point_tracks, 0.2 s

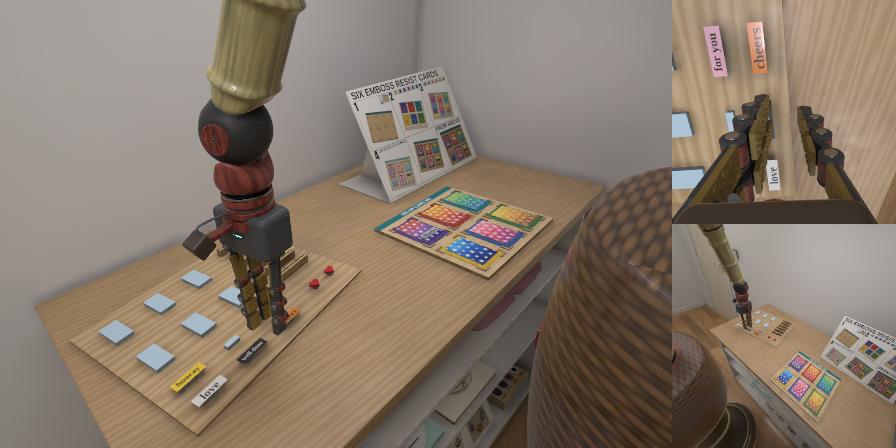R -98 134 606, 5 87 50, 81 25 -53, 26. Base. Camera 489, -5 -87 -49
0: (255.6, 245.4, 0.547)
1: (256.4, 309.0, 0.618)
2: (279.3, 320.6, 0.594)
base: (0.000, 0.000, 0.000)

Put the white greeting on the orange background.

0: (217.6, 265.1, 0.515)
1: (221.8, 330.4, 0.585)
2: (245.2, 343.1, 0.562)
